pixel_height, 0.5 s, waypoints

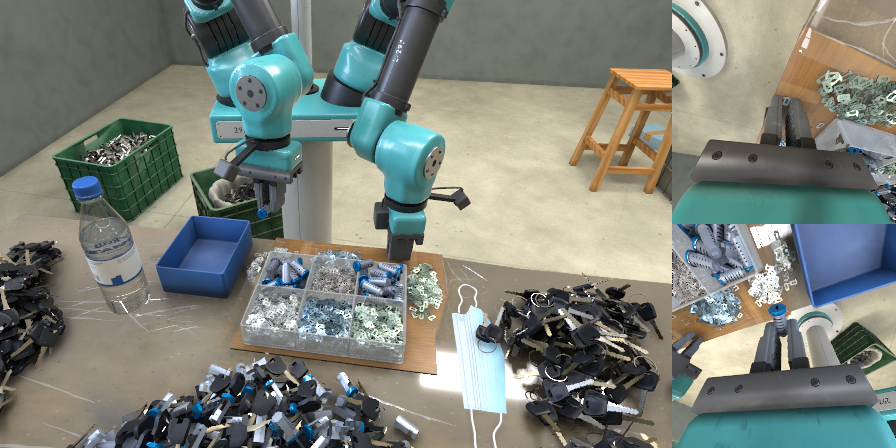R -105 403 616, -2 100 -8, -95 1 31, 12. L 116 488 589, -1 100 1, 4 1 -100, 9. Camera 500, 1 59 81, 100 -1 0

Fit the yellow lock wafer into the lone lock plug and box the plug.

R270200097500500500489 L399246017501521501520
